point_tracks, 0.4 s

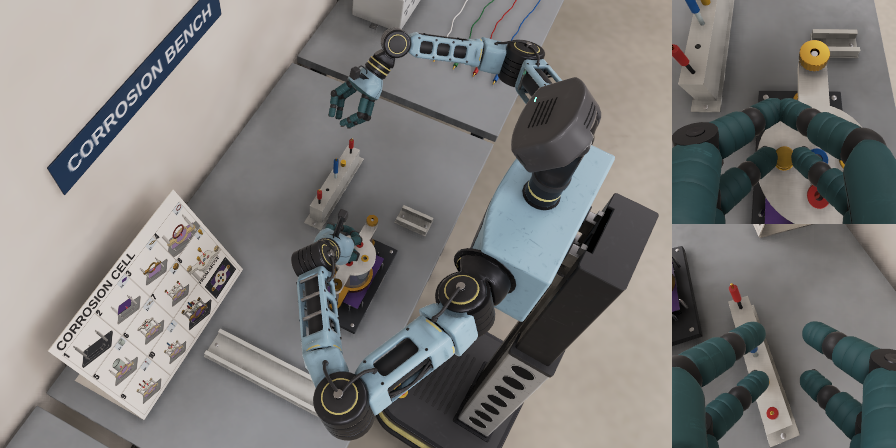R 15 -263 1605, -58 77 28, -68 -64 35, 22, tips 19 -19 131, 19 19 131, -19 19 131, -19 -19 131. L 23 32 1477, 31 -19 93, 89 40 -21, 0, tips 19 2 130, 19 -7 131, -19 -11 130, -19 12 130. Base. Camera 2329, 3 -50 -87
0: (369.7, 76.6, 1.571)
1: (347.1, 121.9, 1.598)
2: (335.3, 111.9, 1.613)
3: (0.019, -0.019, 0.131)
4: (0.019, 0.019, 0.131)
5: (-0.019, 0.019, 0.131)
6: (-0.019, -0.019, 0.131)
10: (328.7, 248.8, 1.365)
11: (349.2, 238.7, 1.474)
12: (341.3, 235.1, 1.479)
13: (0.019, 0.002, 0.130)
14: (0.019, -0.007, 0.131)
15: (-0.019, -0.011, 0.130)
16: (-0.019, 0.012, 0.130)
base: (0.000, 0.000, 0.000)

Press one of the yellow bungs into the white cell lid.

0: (369.7, 76.6, 1.572)
1: (347.0, 121.8, 1.598)
2: (335.4, 111.9, 1.613)
3: (0.019, -0.020, 0.131)
5: (-0.019, 0.018, 0.130)
6: (-0.019, -0.018, 0.131)
10: (328.8, 251.1, 1.374)
11: (349.2, 241.0, 1.484)
12: (341.4, 237.4, 1.488)
13: (0.019, -0.021, 0.114)
14: (0.019, 0.028, 0.103)
15: (-0.019, 0.023, 0.106)
16: (-0.019, -0.023, 0.106)
